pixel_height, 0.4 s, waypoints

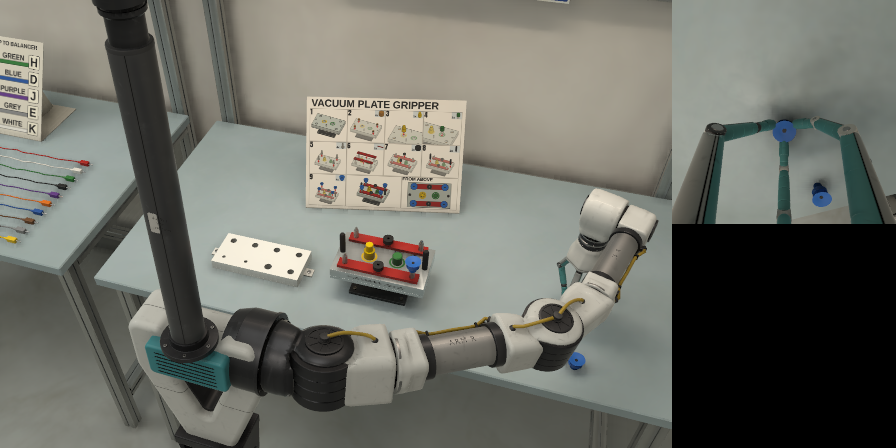R 517 1218 1013, 0 100 -1, 39 0 -92, 28, tips 0 -20 198, 18 11 199, -17 10 199. Base. Camera 1246, -2 68 73, 100 2 0

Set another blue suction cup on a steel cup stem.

R571304030500500500482t500518494i476487491m524486491 B500500500
